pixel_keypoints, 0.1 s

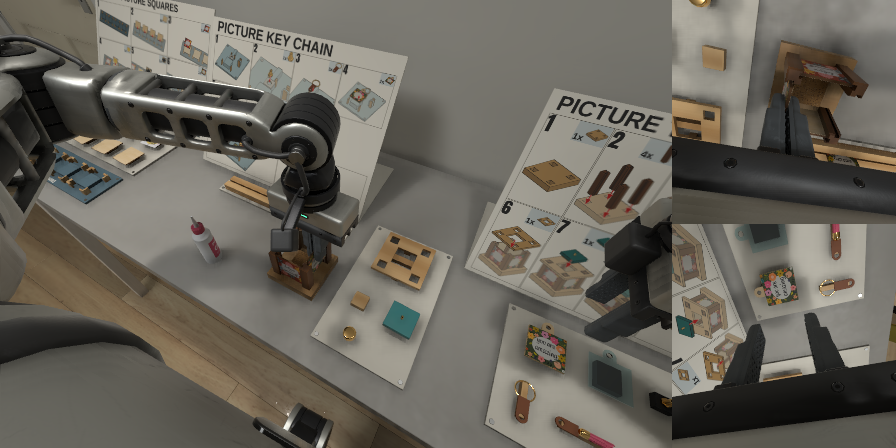R 294 96 332, -1 64 77, -49 67 -56, 40. L -30 41 465, 0 65 76, -87 -38 32, 2. Base. Head 25 50. Camera 457, 0 -64 -77

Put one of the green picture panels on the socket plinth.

R860535501 L475460513475538508485545512 B500500500 E500500
